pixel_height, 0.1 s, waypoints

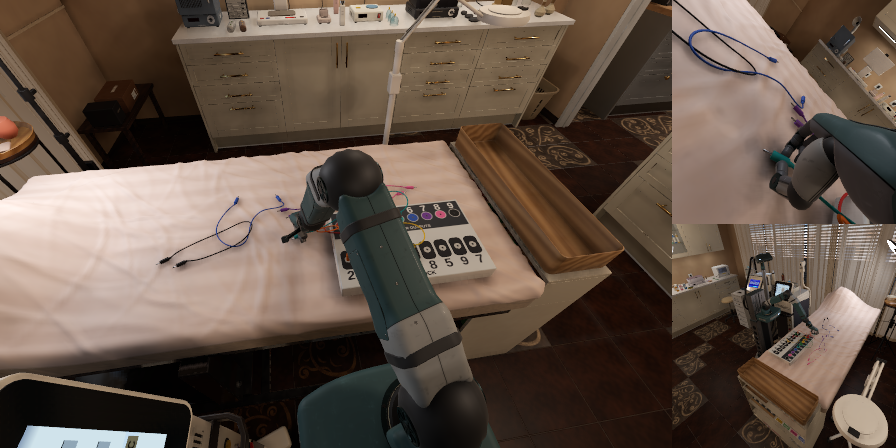R -124 797 636, 0 100 0, -41 0 91, 0, tips 18 36 106, 18 57 107, 6 44 67. Base. Head -12 49. Camera 798, 0 75 66, 100 0 0

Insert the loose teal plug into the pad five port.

R299236001502495496500t502517491i503484490m500501497 B500500500 E500497
